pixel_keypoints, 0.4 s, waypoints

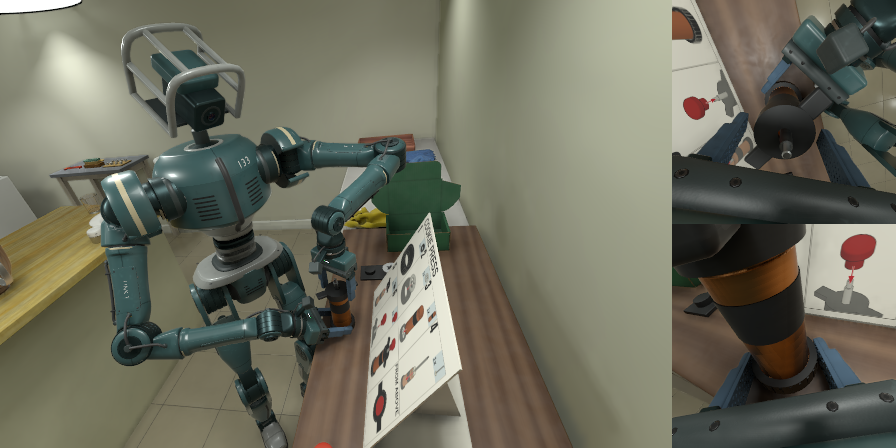R 16 273 891, 87 9 48, 40 42 -81, 67. L 4 171 833, 11 86 50, -78 -24 58, 81. Base. Camera 698, -13 -86 -50

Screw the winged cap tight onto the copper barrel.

R465647500499630495510657505 L495541498487586497515605502 B500500500
